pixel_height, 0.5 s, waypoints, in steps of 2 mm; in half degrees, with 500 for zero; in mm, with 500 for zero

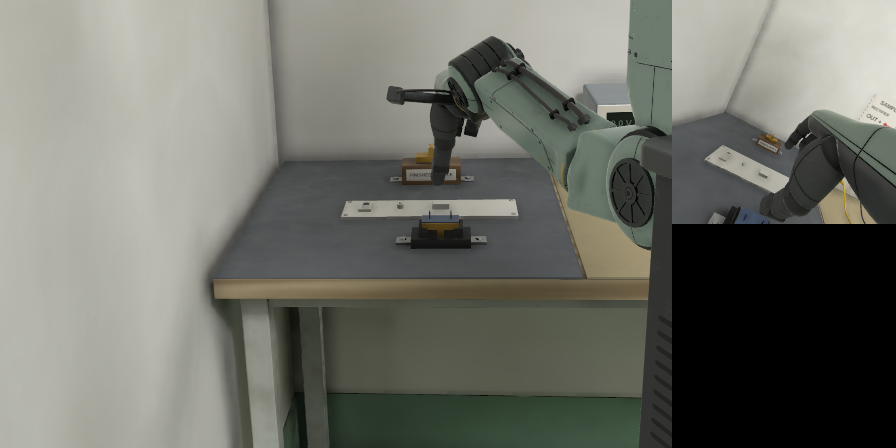R 132 344 1305, -12 87 48, 15 -46 87, 57, tips 21 4 149, 19 108 150, 8 52 90, -13 48 80. Camera 1300, -2 33 95, 100 5 0

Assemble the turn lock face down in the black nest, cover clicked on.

R440126492520499506501t498500500i500500500m500500500r500500500
